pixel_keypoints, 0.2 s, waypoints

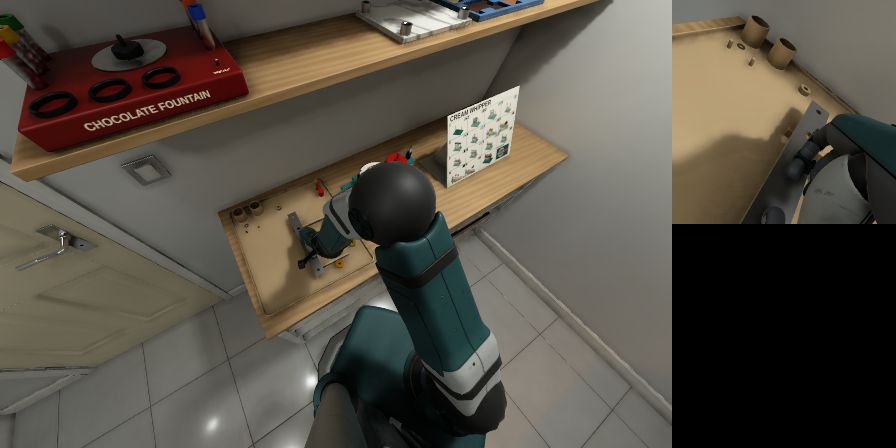R -101 90 820, -9 55 83, -48 -75 45, 19, tips 17 24 107, 17 70 108, 6 45 64. Base. Head 27 59. Camera 780, 0 -51 -86

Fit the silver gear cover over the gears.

R474508493476538498473530490t501514495i502487494m500500500 B500500500
